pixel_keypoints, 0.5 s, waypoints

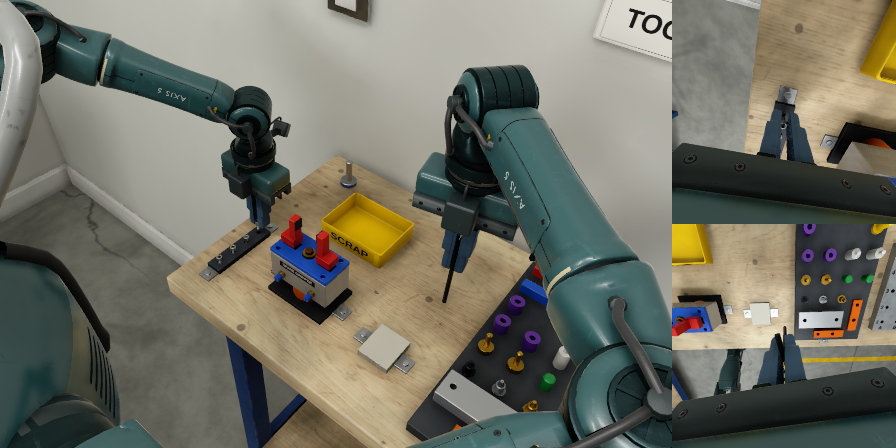R 140 40 660, -3 73 68, 88 34 -33, 4. L -130 -11 967, -2 72 69, 77 46 -45, 8. Base. Camera 707, 2 -72 -69

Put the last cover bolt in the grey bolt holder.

R638428499610545498626554501 L418410504427497506420488502 B500500500
